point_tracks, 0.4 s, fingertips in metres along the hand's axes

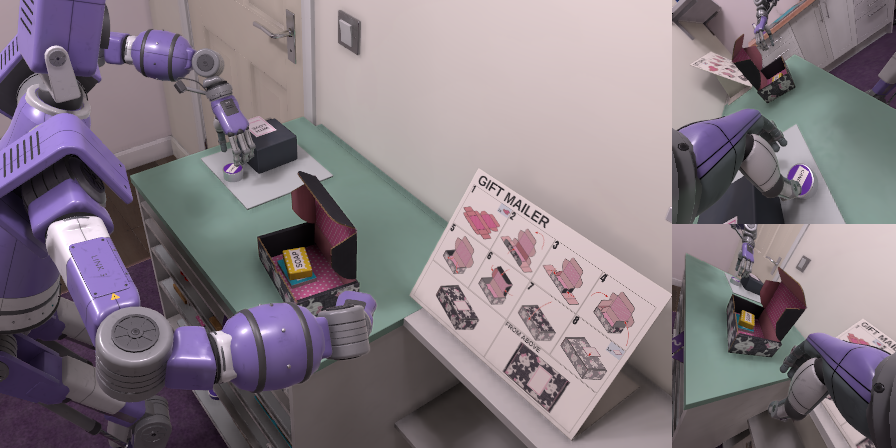R 23 195 1192, 3 63 78, 19 -77 61, 46, tips 15 16 124, 21 78 125, 4 77 126, -13 77 122. L -258 -172 1674, -2 77 64, -60 -52 61, 56, tips 15 -11 125, 21 -83 125, 4 -82 125, -12 -82 121. Base. Camera 1817, 1 -77 -64
0: (346.8, 296.9, 1.099)
1: (344.5, 350.6, 1.172)
2: (351.4, 317.9, 1.213)
3 thumb: (0.015, 0.016, 0.124)
4 index: (0.021, 0.078, 0.125)
5 middle: (0.004, 0.077, 0.126)
6 ring: (-0.013, 0.077, 0.122)
10: (226.4, 110.4, 1.597)
11: (222.5, 146.0, 1.697)
12: (238.1, 160.2, 1.651)
13 thumb: (0.015, -0.011, 0.125)
14 index: (0.021, -0.083, 0.125)
15 middle: (0.004, -0.082, 0.125)
16 ring: (-0.012, -0.082, 0.121)
base: (0.000, 0.000, 0.000)

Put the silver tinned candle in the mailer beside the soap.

0: (347.0, 297.0, 1.099)
1: (344.7, 350.7, 1.172)
2: (351.5, 318.1, 1.213)
4 index: (0.021, 0.077, 0.126)
5 middle: (0.004, 0.078, 0.126)
10: (225.2, 109.6, 1.607)
11: (222.8, 145.2, 1.707)
12: (237.4, 159.2, 1.659)
16 ring: (-0.012, -0.083, 0.121)
